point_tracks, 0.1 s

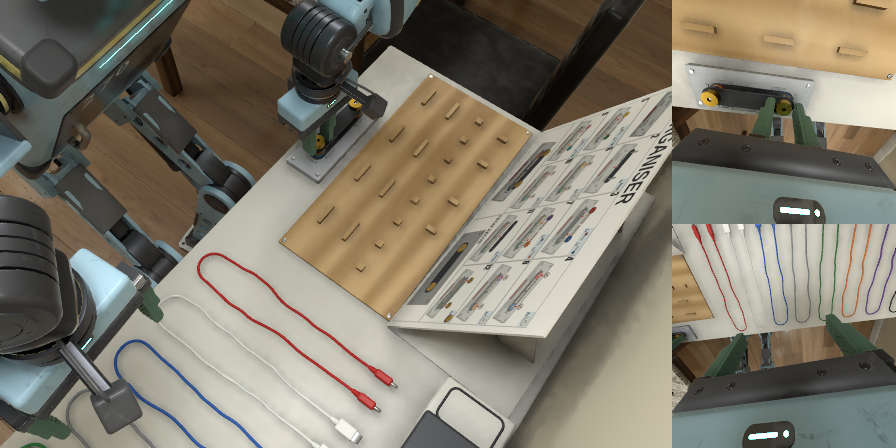R -201 123 542, -2 45 89, -53 75 -39, 110. L -27 -127 934, -3 46 89, -68 64 -36, 26. Base. Camera 813, 2 -46 -89
0: (50.2, 321.3, 0.435)
1: (152.2, 304.9, 0.568)
2: (50.3, 430.5, 0.517)
10: (317.5, 85.5, 0.828)
11: (306.3, 147.3, 0.926)
12: (327.5, 129.1, 0.942)
base: (0.000, 0.000, 0.000)

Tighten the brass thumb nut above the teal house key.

0: (49.2, 320.5, 0.434)
1: (151.8, 304.3, 0.567)
2: (49.7, 430.1, 0.516)
10: (317.4, 84.6, 0.827)
11: (312.8, 150.0, 0.922)
12: (321.3, 125.7, 0.943)
